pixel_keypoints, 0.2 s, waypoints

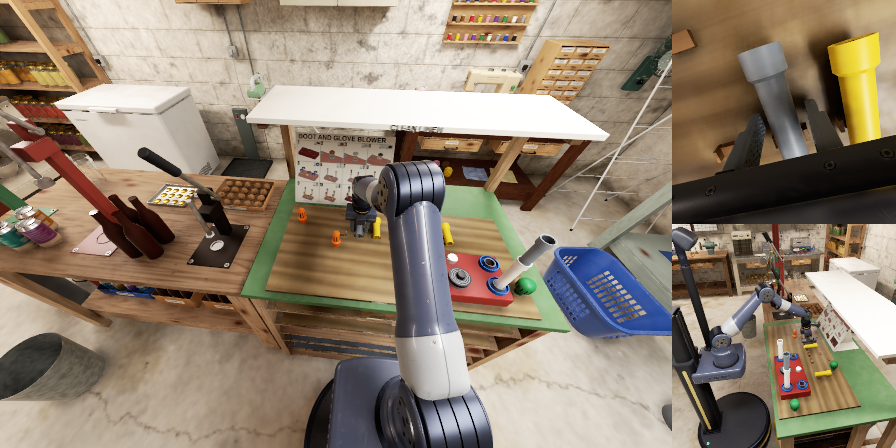R 93 18 900, 1 61 79, 99 9 -8, 44. Base. Camera 703, 0 -68 -73

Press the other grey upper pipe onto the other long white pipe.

R525475500519505498525505502 B500500500
